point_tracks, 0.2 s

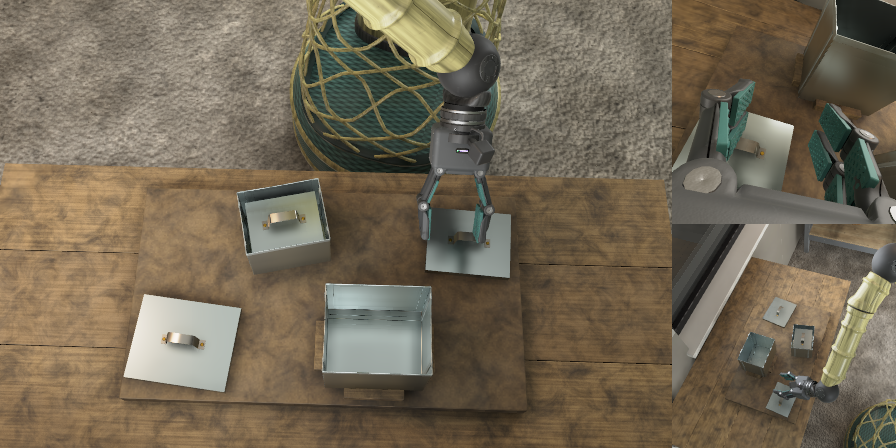R 169 4 1108, -5 96 28, -100 -6 3, 66. Camera 1162, -1 -36 -93
0: (459.4, 144.3, 1.074)
1: (481.2, 227.5, 1.107)
2: (421.8, 223.9, 1.110)

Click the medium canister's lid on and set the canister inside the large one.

0: (481.1, 147.9, 1.088)
1: (500.5, 231.2, 1.118)
2: (441.7, 226.1, 1.121)
